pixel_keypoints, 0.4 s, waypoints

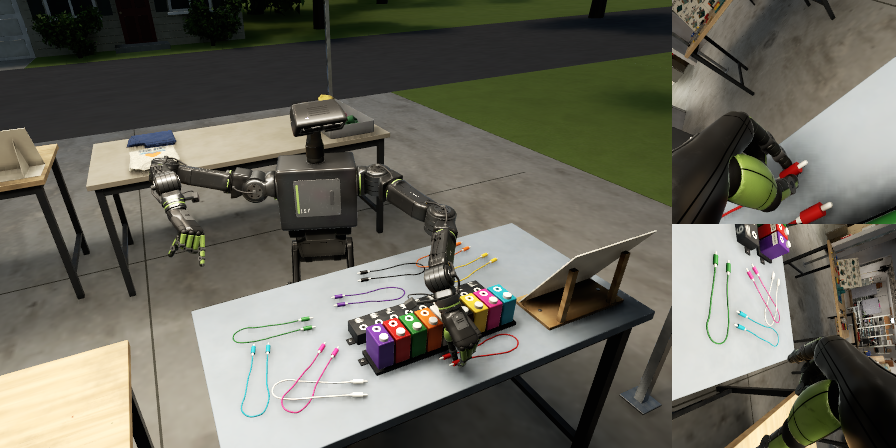R -426 97 1284, -19 98 5, 89 19 -42, 72, tips 15 -12 123, 15 106 124, 6 43 74, -10 40 66, -21 39 60. L 320 357 1186, 11 85 51, -41 -43 81, 0, tips 15 -37 124, 16 -58 125, 7 -45 63, -10 -42 57, -22 -42 51. Base. Camera 935, -4 -87 -49

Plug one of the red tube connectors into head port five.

R358488500340544499362554502t500500500i500500500m500500500r500500500l500500500 L623611465620661467625669466t501486495i502513495m500500500r500501501l501501501 B500500500
